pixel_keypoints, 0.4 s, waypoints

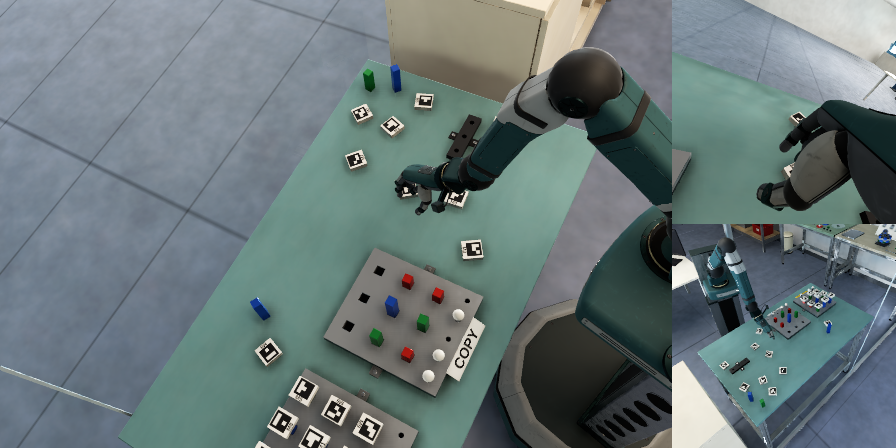R 171 -53 1378, -12 58 81, -65 -66 38, 29, tips 15 16 124, 15 77 125, 6 43 74. Base. Camera 1322, -15 -45 -88

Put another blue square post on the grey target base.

R586331554570390551564370550t500500500m500500500 B500500500
